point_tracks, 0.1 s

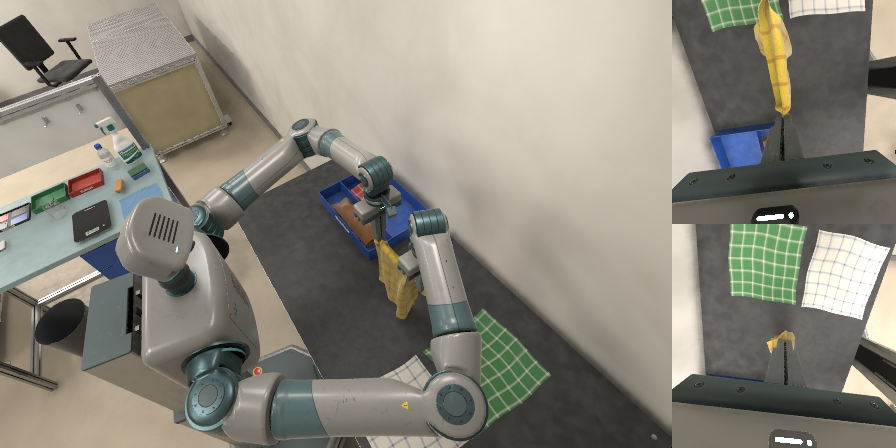R 233 166 941, 14 62 77, -85 47 -23, 2. L 133 36 1063, 13 63 77, -85 47 -24, 3. Base. Camera 1150, -13 -63 -77
0: (423.3, 260.2, 0.848)
1: (424.1, 282.0, 0.943)
2: (417.6, 286.1, 0.938)
10: (376.8, 208.9, 0.971)
11: (375.3, 236.5, 1.060)
12: (381.4, 233.0, 1.065)
base: (0.000, 0.000, 0.000)

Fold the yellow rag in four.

0: (422.3, 272.3, 0.828)
1: (422.9, 293.6, 0.922)
2: (416.9, 297.5, 0.918)
10: (374.9, 218.2, 0.949)
11: (373.1, 245.7, 1.038)
12: (380.1, 241.7, 1.044)
